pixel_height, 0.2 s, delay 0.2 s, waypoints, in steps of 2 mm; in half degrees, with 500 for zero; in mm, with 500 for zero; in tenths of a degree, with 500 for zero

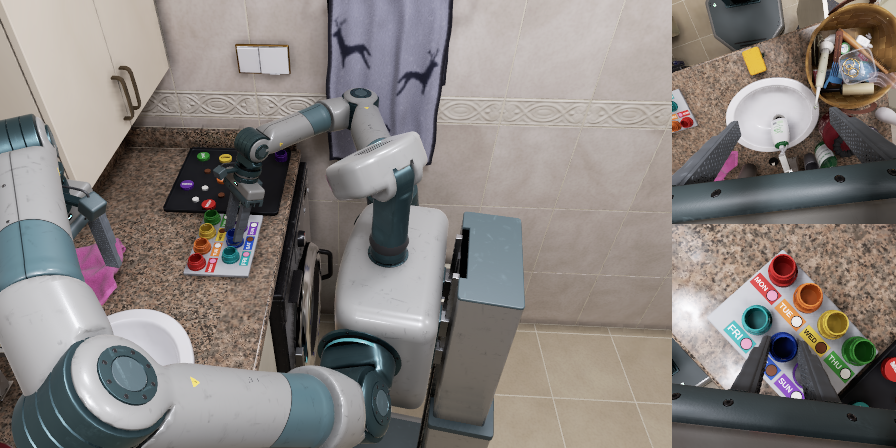R -284 987 1059, -28 94 -20, -57 0 82, 39. L -378 618 533, 0 100 0, -22 0 -98, 128. Base. Camera 1918, -1 67 74, 100 1 0

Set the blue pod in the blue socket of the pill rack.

R234235459501501500492 L088292650500500500500 B500500500
